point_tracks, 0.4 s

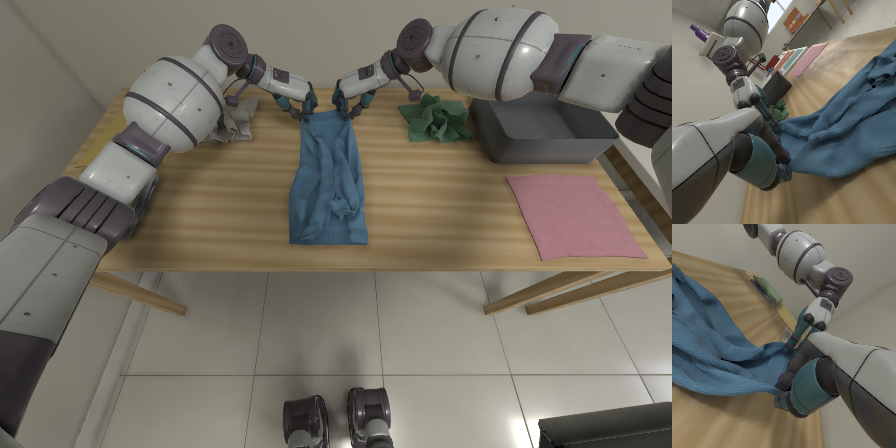R 34 -332 759, -20 24 95, -98 -2 -20, 0, tips 21 43 154, 30 63 155, 5 64 155. L -96 -321 754, 17 24 96, -98 9 16, 0, tips 19 -48 154, 30 -63 155, 6 -61 154. Base. Head -6 60. Camera 1381, 0 -50 -86
0: (357.6, 81.7, 0.645)
1: (349.5, 112.8, 0.761)
2: (343.0, 112.1, 0.757)
3: (0.021, 0.043, 0.154)
4: (0.030, 0.063, 0.155)
5: (0.005, 0.064, 0.155)
10: (288.6, 84.9, 0.639)
11: (299.4, 116.0, 0.755)
12: (305.9, 114.9, 0.752)
13: (0.019, -0.048, 0.154)
14: (0.030, -0.063, 0.155)
15: (0.006, -0.061, 0.154)
base: (0.000, 0.000, 0.000)
head: (-0.106, 1.044)

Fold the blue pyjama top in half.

0: (360.4, 83.3, 0.591)
1: (350.9, 111.3, 0.710)
2: (344.0, 110.7, 0.706)
3: (0.025, 0.076, 0.142)
4: (0.029, 0.041, 0.146)
5: (0.006, 0.053, 0.150)
10: (285.2, 87.2, 0.585)
11: (297.4, 115.0, 0.704)
12: (304.3, 114.0, 0.701)
13: (0.025, -0.079, 0.141)
14: (0.028, -0.042, 0.146)
15: (0.006, -0.054, 0.150)
